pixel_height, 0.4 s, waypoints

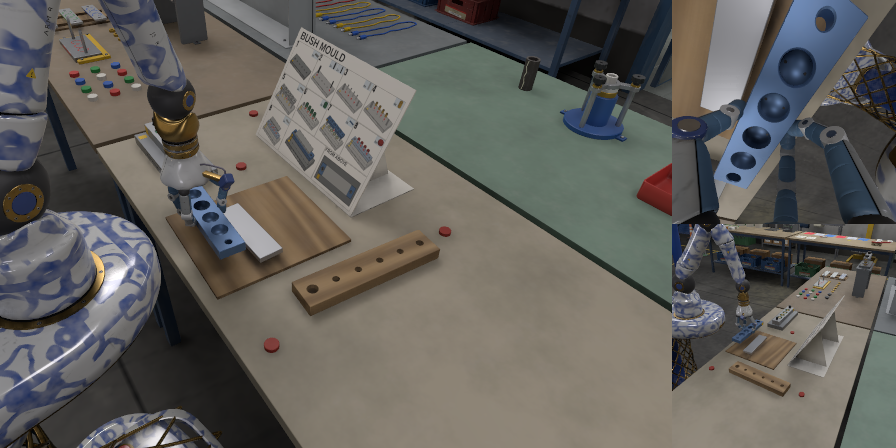R -251 626 752, 0 100 0, -83 0 -56, 32, tips 0 -54 146, 6 7 144, -3 7 146. Base. Camera 707, 2 64 76, 100 -3 0

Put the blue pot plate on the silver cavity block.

R190157122501499500506t500543487i465476463m535474457 B500500500
